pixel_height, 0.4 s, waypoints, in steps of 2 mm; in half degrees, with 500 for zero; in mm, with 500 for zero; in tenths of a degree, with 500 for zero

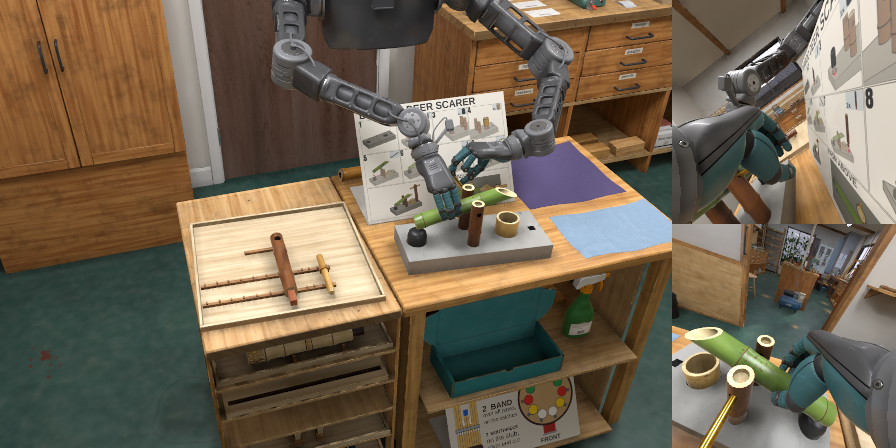R 264 927 1345, 30 95 -2, 17 -8 -98, 29, tips 15 25 124, 21 69 125, 3 69 125, -13 69 121. L 304 932 1496, -58 81 -12, 79 59 15, 21, tips 15 -29 125, 23 -65 126, 6 -65 126, -10 -40 66. Base. Camera 1786, -1 58 81, 100 2 0

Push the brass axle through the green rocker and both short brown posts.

R451207429500500500485t502535486i499481494m501489497r500495499 L461176429500500500499t500500500i500500500m500501500r500500500 B500500500
